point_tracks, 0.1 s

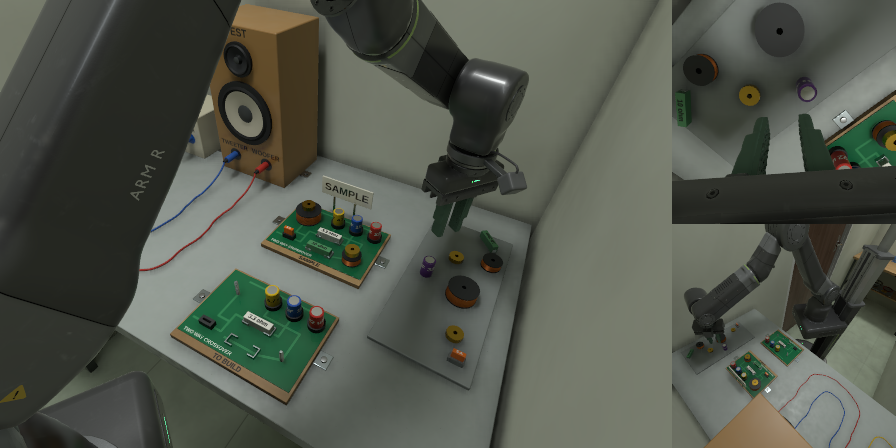R 187 3 625, -5 75 65, -90 24 -35, 26. Base. Camera 1310, 5 -75 -66
0: (466.4, 163.4, 0.546)
1: (456.7, 221.3, 0.633)
2: (435.1, 227.9, 0.617)
base: (0.000, 0.000, 0.000)

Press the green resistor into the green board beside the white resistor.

0: (496.5, 157.4, 0.570)
1: (484.4, 214.6, 0.655)
2: (462.2, 218.9, 0.643)
base: (0.000, 0.000, -0.001)
